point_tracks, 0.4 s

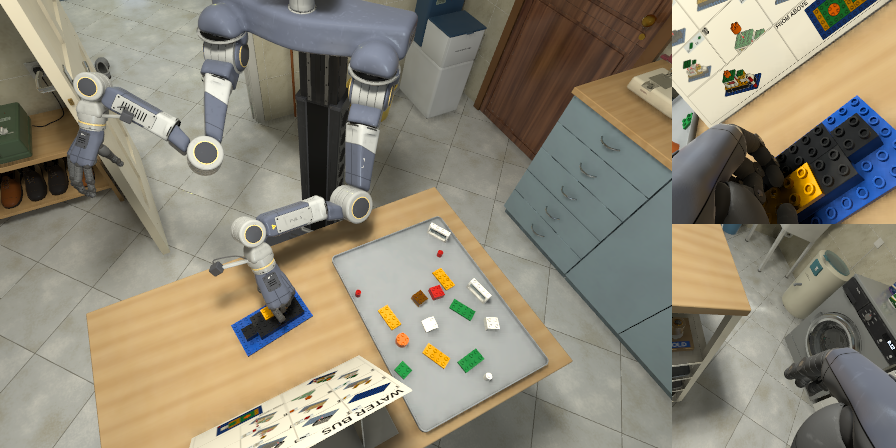R -624 -126 1042, -4 57 82, -36 76 -55, 96, tips 15 -12 123, 21 106 124, 4 106 125, -13 107 122, -28 104 102. L -160 222 1009, -2 58 82, -55 -69 47, 8, tips 18 -31 105, 18 -63 106, 7 -44 64, -10 -42 57, -21 -41 52. Base. Camera 1845, 4 -57 -82
0: (82.2, 143.7, 0.944)
1: (118.6, 162.2, 1.074)
2: (89.2, 191.8, 1.011)
3: (0.015, -0.012, 0.123)
4: (0.021, 0.106, 0.124)
5: (0.004, 0.106, 0.125)
6: (-0.013, 0.107, 0.122)
7: (-0.028, 0.104, 0.102)
10: (268.6, 287.7, 0.911)
11: (271.5, 303.6, 1.016)
12: (276.5, 312.0, 1.003)
13: (0.018, -0.031, 0.105)
14: (0.018, -0.063, 0.106)
15: (0.007, -0.044, 0.064)
16: (-0.010, -0.042, 0.057)
17: (-0.021, -0.041, 0.052)
base: (0.000, 0.000, 0.000)

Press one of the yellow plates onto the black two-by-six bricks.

0: (81.9, 144.8, 0.943)
1: (118.4, 163.1, 1.073)
2: (89.0, 192.9, 1.010)
10: (269.4, 287.8, 0.917)
11: (272.7, 305.6, 1.019)
12: (276.3, 311.6, 1.009)
13: (0.018, -0.038, 0.104)
14: (0.019, -0.056, 0.106)
15: (0.007, -0.045, 0.064)
16: (-0.010, -0.043, 0.057)
17: (-0.021, -0.042, 0.052)
